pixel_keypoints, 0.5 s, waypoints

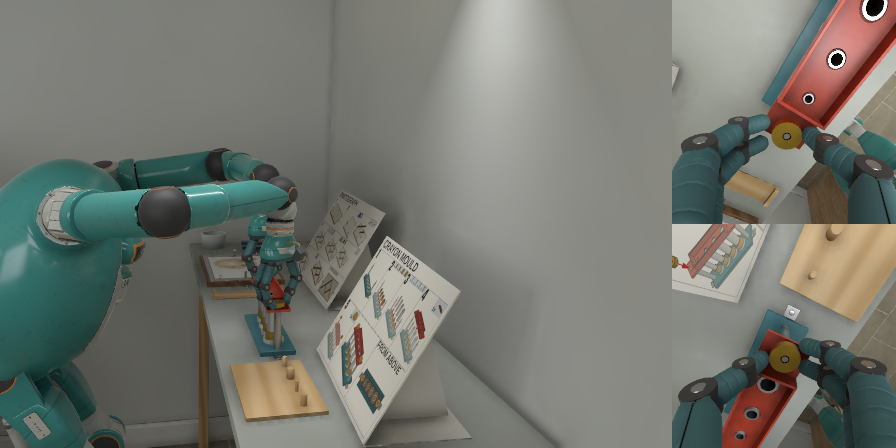R -126 164 1463, -3 98 20, -72 11 -68, 28, tips 0 -23 146, 12 23 147, -12 21 147. L -182 119 1674, -4 98 19, -71 10 -69, 31, tips 0 26 145, 12 -21 146, -12 -23 147. Camera 1392, 4 -98 -19

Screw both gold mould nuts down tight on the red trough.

R443531500446609495437613505t500522492i500481494m500481494 L428499500421572503433568497t500491497i500510498m500510498
